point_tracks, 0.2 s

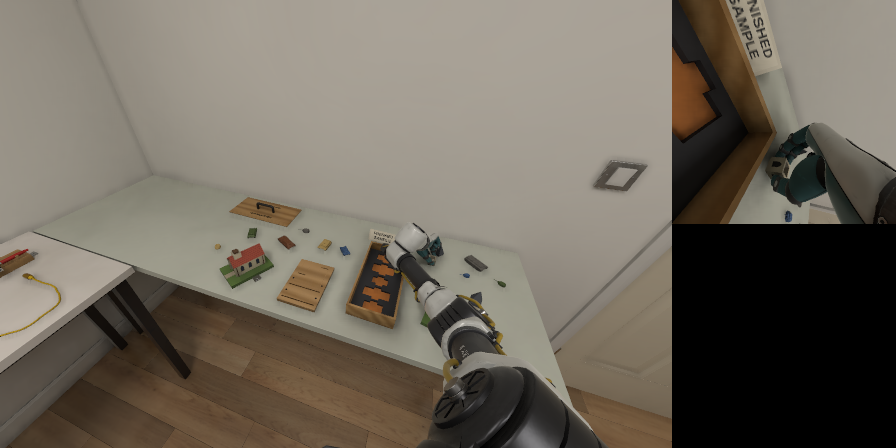R 343 125 900, 55 74 39, 25 -59 77, 20, tips 15 29 124, 23 64 126, 6 64 125, -10 40 63, -21 39 57. Base. Head -40 34. Camera 649, 3 -80 -60
0: (416.2, 233.6, 0.854)
1: (430.5, 261.6, 0.885)
2: (430.1, 253.9, 0.915)
3: (0.015, 0.029, 0.124)
4: (0.023, 0.064, 0.126)
5: (0.006, 0.064, 0.125)
6: (-0.010, 0.040, 0.063)
7: (-0.021, 0.039, 0.057)
base: (0.000, 0.000, 0.000)
head: (-0.701, 0.601)

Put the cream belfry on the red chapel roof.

0: (416.2, 233.5, 0.854)
1: (430.5, 260.0, 0.891)
2: (430.2, 255.3, 0.910)
3: (0.016, 0.043, 0.121)
4: (0.023, 0.057, 0.123)
5: (0.006, 0.057, 0.123)
6: (-0.010, 0.040, 0.061)
7: (-0.020, 0.039, 0.056)
